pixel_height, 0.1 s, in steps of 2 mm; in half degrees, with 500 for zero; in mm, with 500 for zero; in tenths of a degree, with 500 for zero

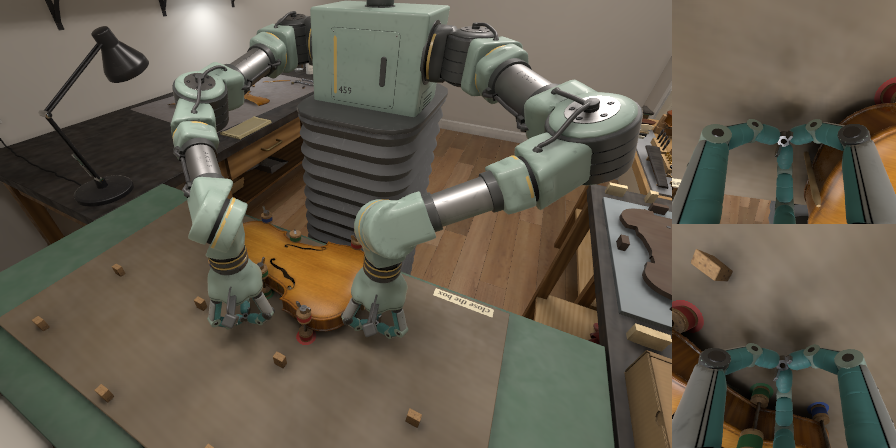R -174 535 385, 0 100 0, -94 0 34, 9, tips 0 -14 133, 10 7 132, -10 6 132. L 72 535 369, 0 100 0, -97 0 -25, 11, tips 0 15 132, 12 -7 133, -11 -5 132. Base. Camera 1392, 0 62 78, 100 0 0

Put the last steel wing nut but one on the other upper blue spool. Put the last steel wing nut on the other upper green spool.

R237294459500485500491t500503499i496496497m503498498 L374302459500491500489t500499499i496501498m503501499
